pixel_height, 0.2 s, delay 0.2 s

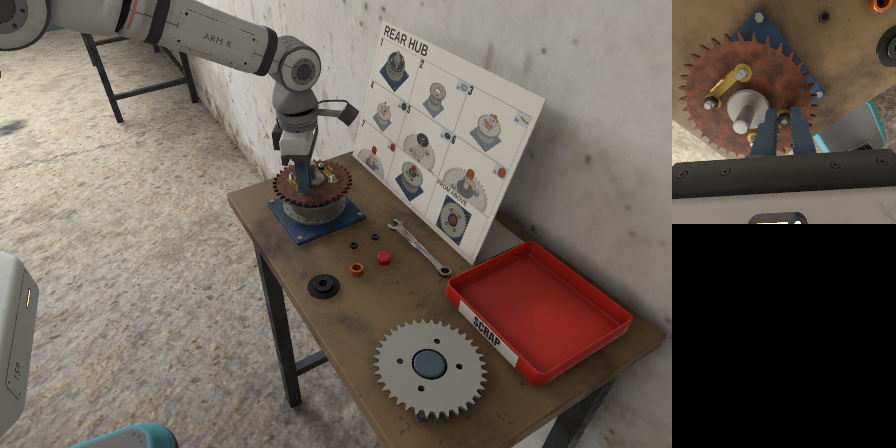R -80 506 713, 0 100 0, -10 0 -99, 14. Base. Camera 605, -3 65 76, 100 4 0

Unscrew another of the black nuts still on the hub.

R303180100500424500495 B500500500
